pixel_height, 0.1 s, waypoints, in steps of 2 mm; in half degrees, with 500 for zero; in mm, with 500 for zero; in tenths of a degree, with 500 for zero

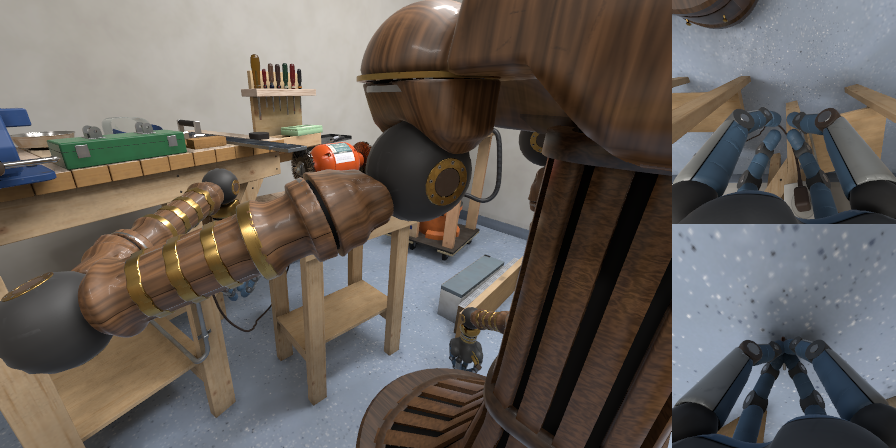R 518 1085 969, 0 100 0, -70 0 71, 0, tips 0 -9 179, 11 -1 180, 0 10 180, -11 1 180. L -266 476 692, 0 100 0, -16 0 -99, 20, tips 0 20 179, 20 0 179, 0 -20 179, -19 0 179. Base. Camera 1123, 0 39 92, 100 1 0

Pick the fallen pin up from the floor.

R462366033501501501500t500506497i491501495m501491495r510499495 L236289323500500500501t500500500i500500500m500499500r500500500 B500500500
